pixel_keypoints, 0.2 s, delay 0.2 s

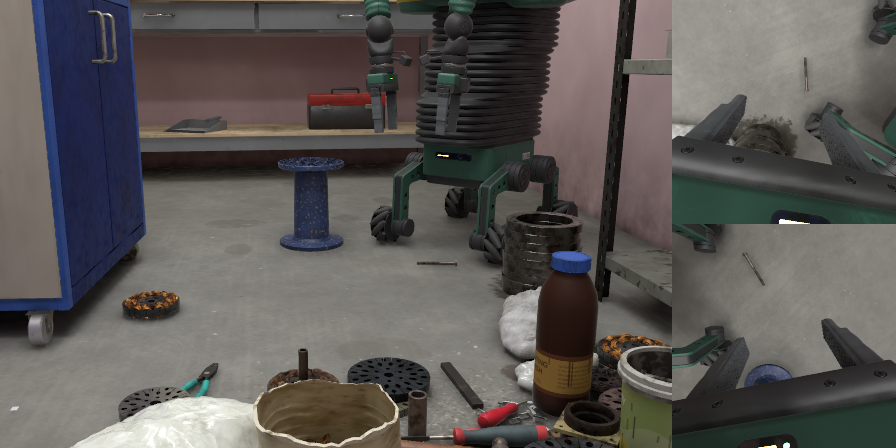R 138 -269 1857, 8 98 19, -44 21 -87, 90. L 293 -253 1782, -8 96 27, 44 -21 87, 90. Base. Camera 569, 0 -97 -23

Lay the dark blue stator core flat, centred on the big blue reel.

R546288500556351500541356500 L614288500614354500602359500 B585502507
